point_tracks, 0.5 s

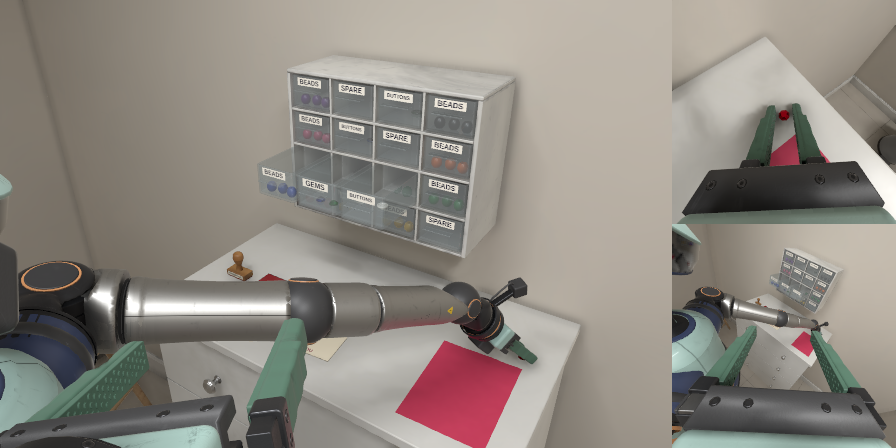R -68 70 291, 5 -15 99, 99 -15 -7, 80. L 347 236 991, 66 48 58, 40 43 -81, 24. Camera 696, -1 -88 -47
0: (105.4, 495.1, 0.173)
1: (121.2, 364.0, 0.295)
2: (299.7, 338.6, 0.288)
10: (491.2, 326.7, 0.922)
11: (531.1, 358.1, 0.974)
12: (514.9, 343.3, 1.009)

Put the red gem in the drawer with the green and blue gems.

0: (111.7, 493.1, 0.174)
1: (124.7, 363.2, 0.296)
2: (302.9, 338.1, 0.289)
10: (491.1, 327.2, 0.922)
11: (529.3, 357.0, 0.978)
12: (516.4, 345.2, 1.006)
